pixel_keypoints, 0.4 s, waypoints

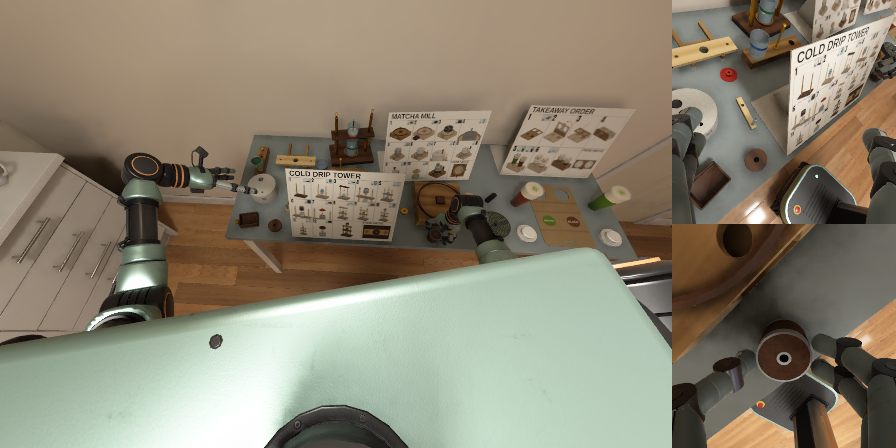R 409 42 914, 0 43 90, 74 61 -29, 45, tips 0 -31 145, 12 31 147, -12 30 146. L -298 -131 699, 65 -5 76, 69 46 -56, 126, tips 0 75 145, 12 -74 147, -12 -74 147. Base. Camera 890, 0 -43 -90

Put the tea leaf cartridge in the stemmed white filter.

R612495500594509497603519503t500504500i500496500m500493500 L362430500 B500500500
